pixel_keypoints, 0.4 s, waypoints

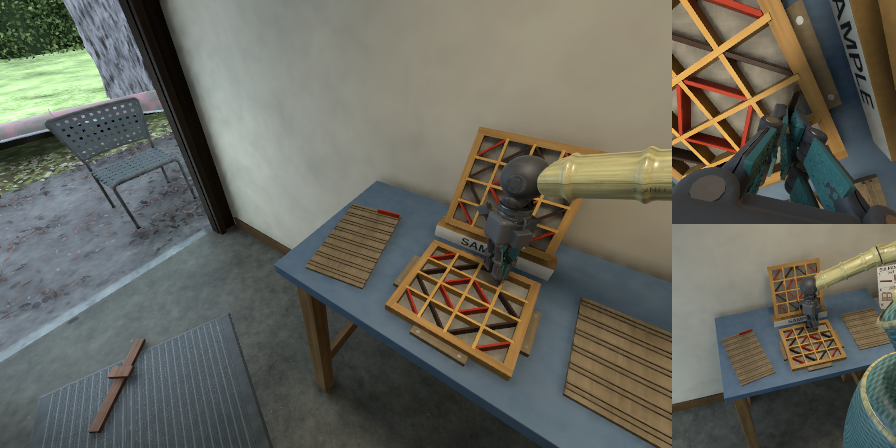R 383 103 702, 6 84 54, 99 -11 7, 5. Base. Camera 608, -4 -77 -64

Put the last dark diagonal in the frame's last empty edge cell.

R671502503655565503662564502 B500500500
